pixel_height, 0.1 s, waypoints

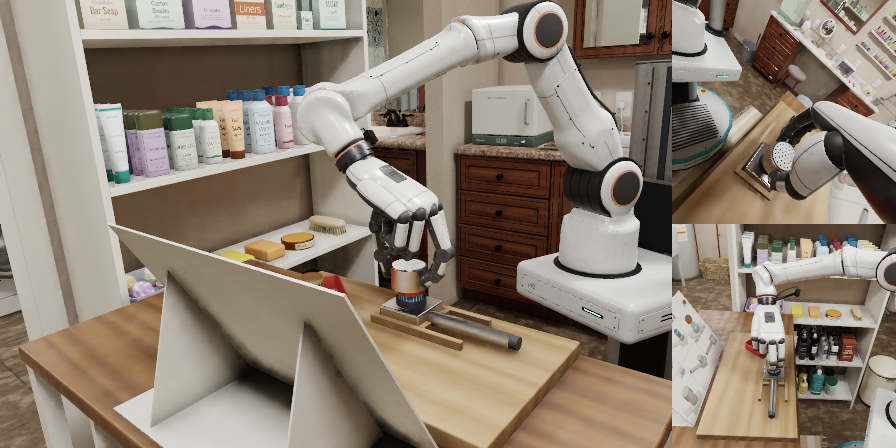R 99 331 842, 0 100 1, 83 1 -56, 50, tips 21 30 176, 34 102 178, 9 102 178, -14 61 79, -31 59 72. Base. Camera 446, -2 28 96, 100 6 0

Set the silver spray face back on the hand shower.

R409273108500501500486t502522496i498488498m500489497r500500500l501500500 B500500500
